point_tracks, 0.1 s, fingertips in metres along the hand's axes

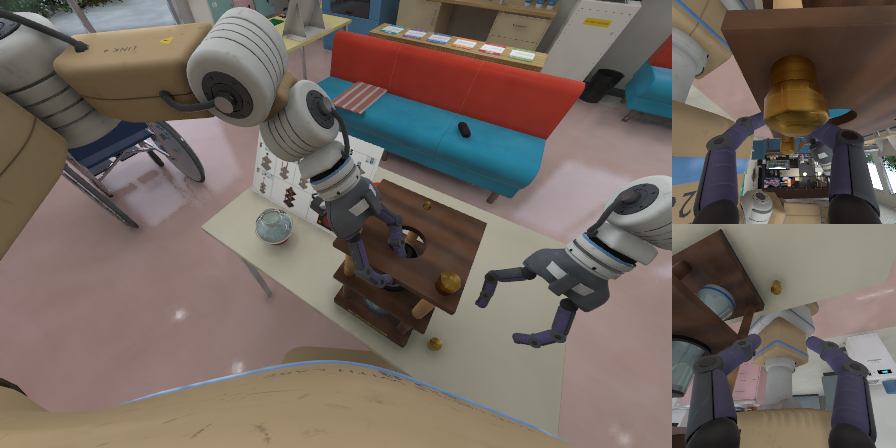R 283 161 399, -36 74 58, 58 66 -48, 53, tips 0 -35 146, 0 34 147. L 87 61 359, 54 73 42, 54 -68 49, 32, tips 0 23 146, 0 -26 146. Base. Head 4 54. Camera 635, 0 -59 -81
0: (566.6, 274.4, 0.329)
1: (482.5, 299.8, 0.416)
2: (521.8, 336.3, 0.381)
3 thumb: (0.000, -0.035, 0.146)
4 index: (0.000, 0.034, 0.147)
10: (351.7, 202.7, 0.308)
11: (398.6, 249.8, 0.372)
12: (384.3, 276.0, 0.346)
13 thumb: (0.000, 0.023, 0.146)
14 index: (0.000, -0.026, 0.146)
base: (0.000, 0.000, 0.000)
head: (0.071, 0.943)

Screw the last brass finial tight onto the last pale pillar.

0: (534.3, 292.0, 0.383)
1: (463.1, 310.1, 0.467)
2: (494.6, 345.1, 0.430)
10: (351.7, 202.6, 0.309)
11: (396.7, 253.3, 0.368)
12: (386.5, 272.0, 0.350)
13 thumb: (0.000, 0.001, 0.138)
14 index: (0.000, 0.008, 0.131)
head: (0.070, 0.942)
